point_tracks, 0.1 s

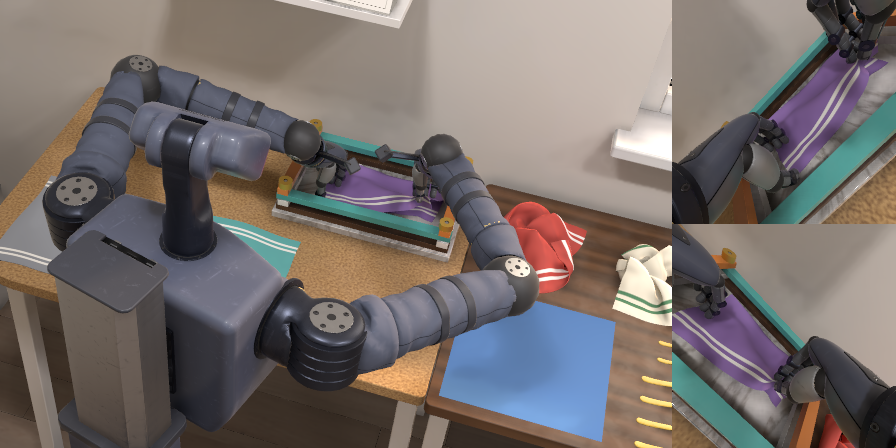R 165 -62 1963, -7 70 71, 6 -71 70, 0, tips 14 38 125, 21 50 126, 3 50 125, -13 47 122, -27 49 110. L -14 -72 2003, -7 70 71, -49 60 -63, 42, tips 15 -18 125, 21 -75 126, 4 -75 125, -13 -76 121, -28 -77 109. Base. Camera 2144, 8 -72 -69
0: (426.3, 146.0, 1.878)
1: (418.1, 195.2, 1.956)
2: (418.2, 188.2, 1.970)
3: (0.014, 0.038, 0.125)
4: (0.021, 0.050, 0.126)
5: (0.003, 0.050, 0.125)
6: (-0.013, 0.047, 0.122)
7: (-0.027, 0.049, 0.110)
10: (332.4, 142.4, 1.918)
11: (320.6, 196.1, 1.984)
12: (335.7, 178.6, 2.023)
13: (0.015, -0.018, 0.125)
14: (0.021, -0.075, 0.126)
15: (0.004, -0.075, 0.125)
16: (-0.013, -0.076, 0.121)
17: (-0.028, -0.077, 0.109)
base: (0.000, 0.000, 0.000)

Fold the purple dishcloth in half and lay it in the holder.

0: (426.3, 146.0, 1.878)
1: (418.2, 195.2, 1.956)
2: (418.2, 188.3, 1.970)
3: (0.018, 0.069, 0.110)
4: (0.019, 0.032, 0.118)
5: (0.005, 0.041, 0.121)
6: (-0.013, 0.048, 0.122)
7: (-0.027, 0.050, 0.109)
10: (332.4, 142.9, 1.919)
11: (320.6, 196.5, 1.985)
12: (335.7, 179.0, 2.024)
15: (0.004, -0.074, 0.125)
17: (-0.027, -0.077, 0.109)
